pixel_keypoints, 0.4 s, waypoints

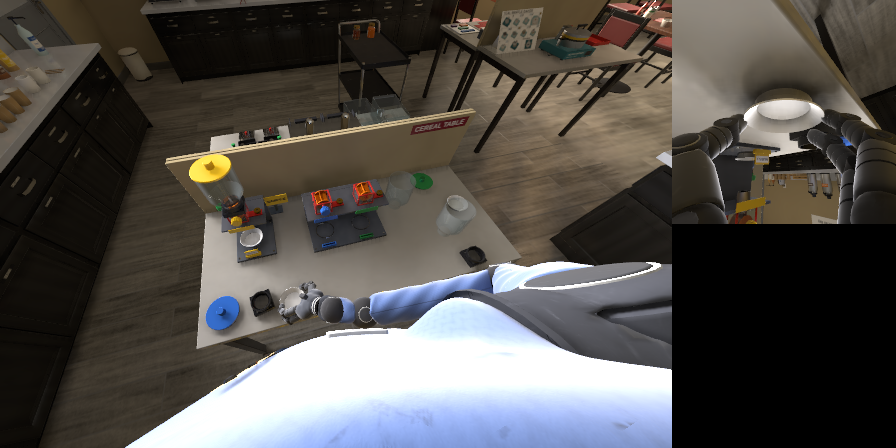R -168 296 880, -61 15 78, -53 65 -54, 89, tips 0 -60 177, 15 58 178, -15 44 178. Base. Head -15 56. Camera 928, 0 -56 -83

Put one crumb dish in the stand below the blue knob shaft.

R472612487465593487448623492t500501500i500492500m500505500 B500500500
